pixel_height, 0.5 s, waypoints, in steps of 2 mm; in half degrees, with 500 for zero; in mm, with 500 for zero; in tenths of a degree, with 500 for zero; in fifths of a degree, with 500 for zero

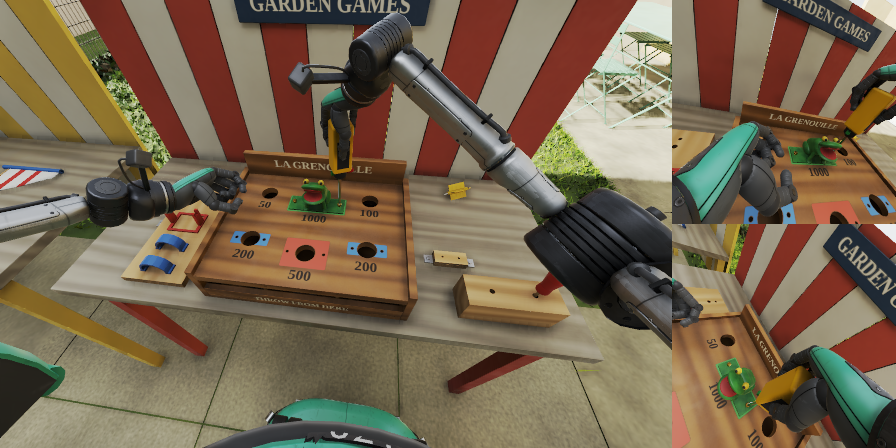R -1 297 463, 0 100 -1, -40 1 92, 36, tips 15 21 124, 22 72 126, 4 71 125, -12 69 122, -28 66 109. L -198 382 401, 82 57 3, 3 1 -100, 10, tips 17 -29 106, 18 -65 108, 6 -44 74, -10 -40 66, -22 -40 59. Base. Head 8 45. Camera 1334, -1 76 65, 100 1 0

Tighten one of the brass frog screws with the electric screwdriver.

R336148516500500500485t503544481i499473491m501485495r500493498l500500500 L245197476500500500499t500500500i500500500m500500500r500500500l500500500 B500500500 E500499
